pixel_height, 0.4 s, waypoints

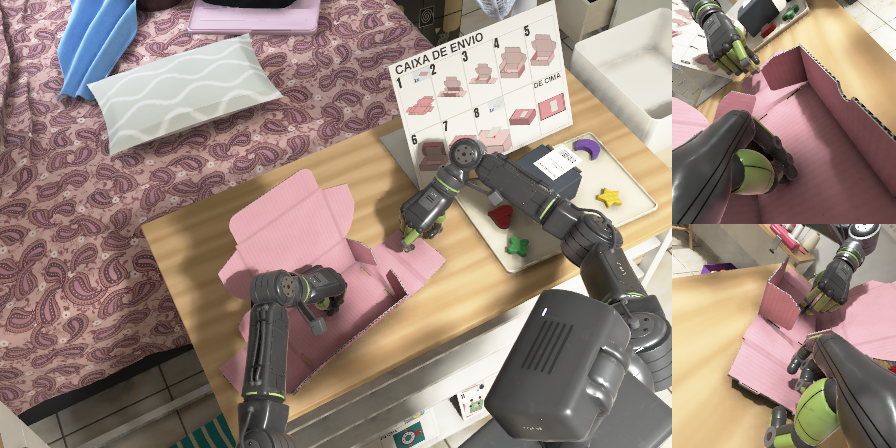R 108 1330 891, -13 99 -11, -77 -17 -62, 26, tips 16 19 106, 16 75 108, 6 44 74, -10 40 66, -21 39 60. L -80 1336 745, 3 100 4, -75 5 -65, 0, tips 13 -57 117, 20 -38 119, 5 -39 119, -10 -43 56, -22 -42 51. Base. Camera 1347, -4 81 58, 100 5 0

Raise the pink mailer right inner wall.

R414251004503501495501t500500500i500500500m500500500l500500499 L332313000499500500500t505491495i500500501m500501500r500500500l501501500 B500500500
